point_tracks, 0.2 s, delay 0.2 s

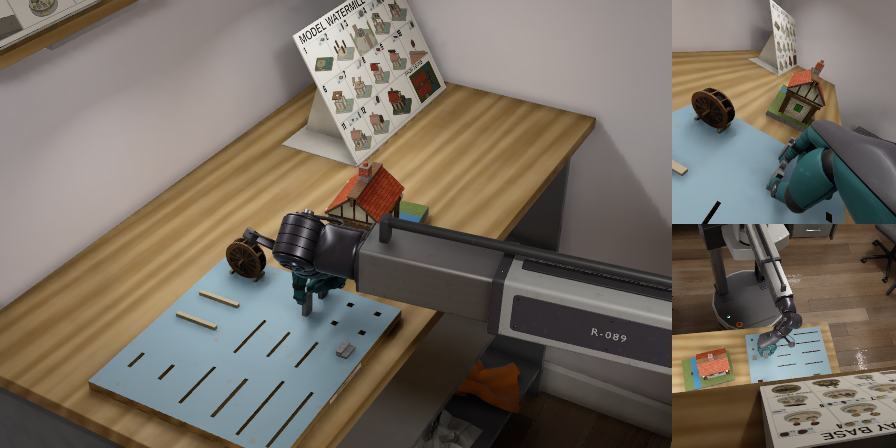R -48 114 1697, -19 74 64, 50 -49 72, 4, tips 15 33 122, 15 69 123, 7 36 87, -9 31 78, -18 32 70. Base. Camera 1954, -2 -83 -56
0: (319.2, 238.5, 1.621)
1: (302.1, 295.7, 1.689)
2: (309.7, 287.8, 1.706)
3: (0.015, 0.033, 0.122)
4: (0.015, 0.069, 0.123)
5: (0.007, 0.036, 0.087)
6: (-0.009, 0.031, 0.078)
7: (-0.018, 0.032, 0.070)
base: (0.000, 0.000, 0.000)

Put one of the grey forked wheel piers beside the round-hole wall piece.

0: (318.8, 233.9, 1.616)
1: (302.4, 290.7, 1.686)
2: (308.7, 284.3, 1.700)
3: (0.017, 0.051, 0.116)
4: (0.018, 0.050, 0.119)
5: (0.007, 0.033, 0.081)
6: (-0.009, 0.030, 0.072)
7: (-0.016, 0.031, 0.064)
